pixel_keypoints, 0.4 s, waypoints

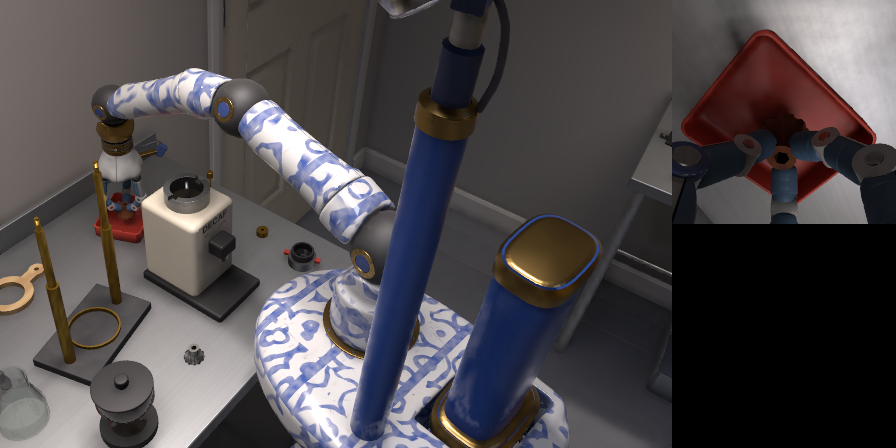R -449 -43 1494, -10 73 68, 7 68 -73, 12, tips 0 -14 146, 11 6 145, -13 8 146. Base. Camera 1073, 11 -74 -67

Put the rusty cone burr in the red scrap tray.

R285417512292477508290486514t500512494i485495492m514489490 B500500500
